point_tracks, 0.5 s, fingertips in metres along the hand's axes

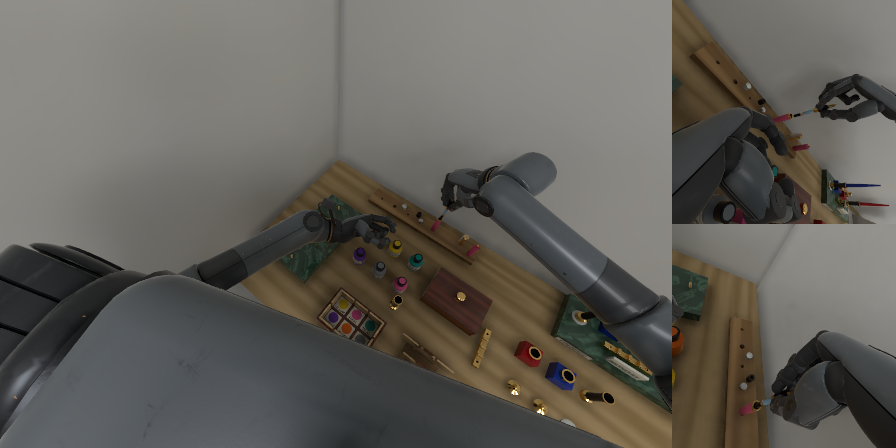R 300 -54 680, 5 55 83, -29 -79 54, 3, tips 17 36 123, 24 55 125, 6 56 124, -14 43 57. L 142 35 655, 87 43 -25, -44 41 -80, 15, tips 17 -24 108, 26 -68 109, 6 -44 75, -13 -40 67. Base. Head 20 60. Camera 728, 0 -50 -87
0: (466.8, 169.0, 0.580)
1: (451.9, 205.6, 0.674)
2: (447.3, 199.2, 0.686)
3 thumb: (0.017, 0.036, 0.123)
4 index: (0.024, 0.055, 0.125)
5 middle: (0.006, 0.056, 0.124)
6 ring: (-0.014, 0.043, 0.057)
10: (349.5, 216.9, 0.685)
11: (389.6, 240.2, 0.641)
12: (393.2, 233.9, 0.669)
13 thumb: (0.017, -0.024, 0.108)
14 index: (0.026, -0.068, 0.109)
15 middle: (0.006, -0.044, 0.075)
16 ring: (-0.013, -0.040, 0.067)
base: (0.000, 0.000, 0.000)
head: (0.349, 1.048)

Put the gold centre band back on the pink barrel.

0: (464.5, 171.7, 0.591)
1: (449.9, 206.9, 0.685)
2: (446.0, 201.3, 0.696)
3 thumb: (0.017, 0.043, 0.121)
4 index: (0.024, 0.051, 0.123)
5 middle: (0.006, 0.051, 0.122)
10: (349.6, 216.8, 0.685)
11: (389.7, 240.1, 0.641)
12: (393.3, 233.8, 0.669)
16 ring: (-0.013, -0.040, 0.066)
head: (0.347, 1.046)
